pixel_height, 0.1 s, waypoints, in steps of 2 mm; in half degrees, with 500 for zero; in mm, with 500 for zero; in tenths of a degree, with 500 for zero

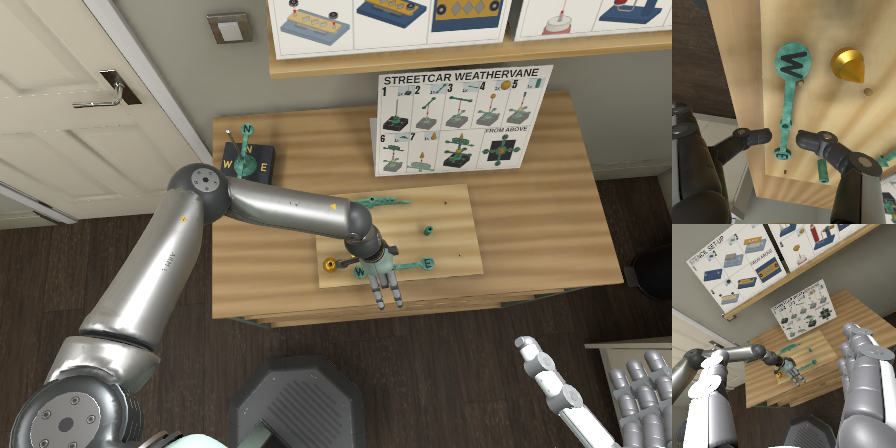R 256 447 -16, -3 47 88, 92 35 -15, 126, tips 0 -75 145, 23 74 147, 0 74 147, -23 74 147. L 119 1044 201, 30 95 -6, -11 9 99, 24, tips 0 22 129, 23 -101 131, 0 -20 131, -23 -102 129. Base. Camera 1960, -1 96 29, 100 1 0

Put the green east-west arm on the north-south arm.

R587363756 L383267446500501500501t500500500i500498499m500501500r500501501 B500501499
